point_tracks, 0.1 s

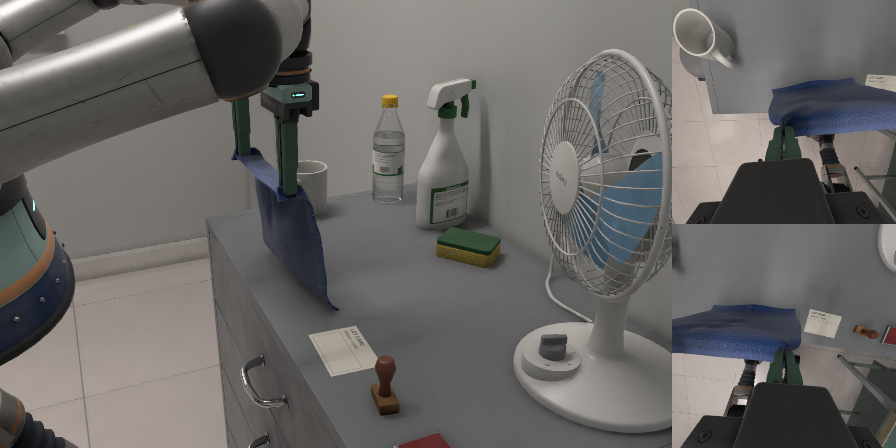R -64 -55 890, 0 91 41, 45 36 -82, 3. L -145 -121 1037, 1 91 40, 44 36 -82, 3. Camera 513, -1 -91 -40
0: (284.4, 93.2, 0.841)
1: (283.6, 179.5, 0.899)
2: (290.5, 185.0, 0.880)
10: (236.8, 68.2, 0.988)
11: (244.4, 147.8, 1.027)
12: (239.4, 143.8, 1.046)

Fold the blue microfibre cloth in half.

0: (282.9, 74.9, 0.831)
1: (282.3, 163.6, 0.888)
2: (289.0, 168.5, 0.870)
10: (234.9, 52.5, 0.978)
11: (242.1, 133.2, 1.019)
12: (237.9, 129.9, 1.035)
